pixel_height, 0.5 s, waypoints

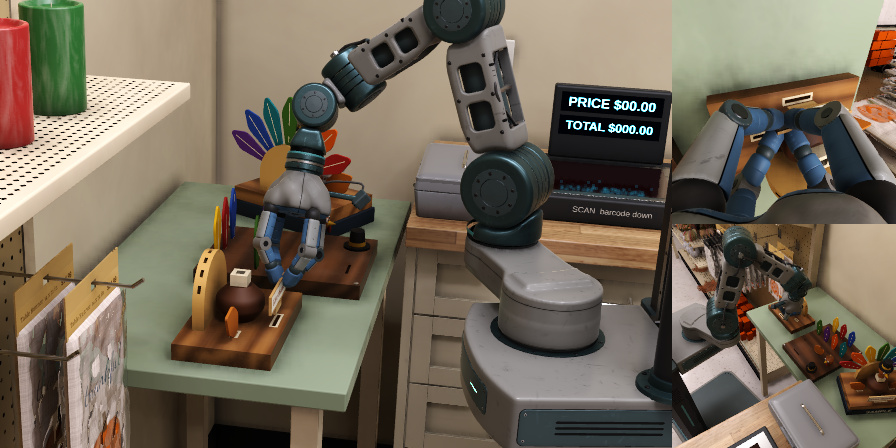R -53 640 1583, -15 91 -39, -80 -34 -50, 6, tips 0 -12 156, 12 0 157, 0 13 157, -13 0 157. Camera 721, 1 33 94, 100 -4 0

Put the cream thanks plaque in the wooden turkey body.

R282276080501500500494t500507497i485500491m500486492r514500492
